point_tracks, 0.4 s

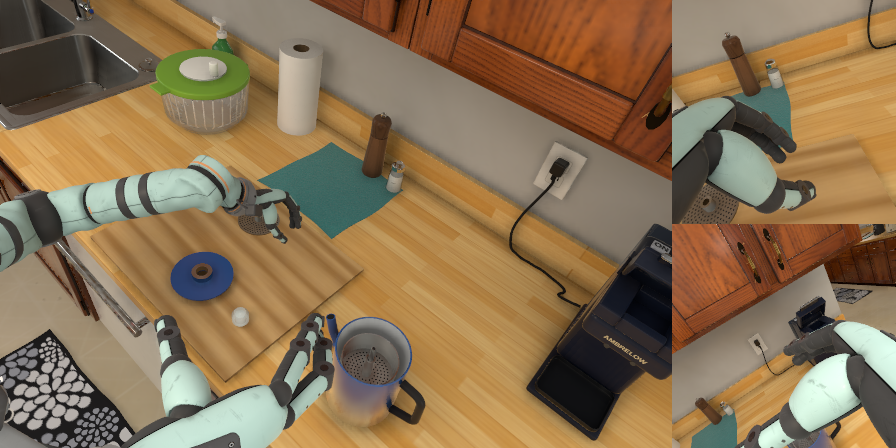R -63 71 330, -10 -47 88, 99 5 14, 81, tips 13 -10 103, 18 89 104, 3 90 105. L -88 12 919, 36 77 52, -48 63 -61, 29, tips 13 -19 105, 18 -60 105, 4 -60 105. Base. Camera 813, 11 -70 -71
0: (224.7, 500.4, 0.225)
1: (163.9, 327.4, 0.323)
2: (315.5, 330.4, 0.338)
3: (0.013, -0.010, 0.103)
4: (0.018, 0.089, 0.104)
5: (0.003, 0.090, 0.105)
10: (260.3, 176.8, 0.856)
11: (281.1, 237.9, 0.904)
12: (295.0, 221.3, 0.933)
13: (0.013, -0.019, 0.105)
14: (0.018, -0.060, 0.105)
15: (0.004, -0.060, 0.105)
base: (0.000, 0.000, 0.000)

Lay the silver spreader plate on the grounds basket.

0: (224.7, 500.7, 0.225)
1: (164.1, 327.4, 0.323)
2: (315.7, 330.6, 0.337)
10: (235.6, 167.0, 0.932)
11: (262.6, 221.1, 0.982)
12: (272.3, 205.1, 1.014)
13: (0.013, -0.019, 0.104)
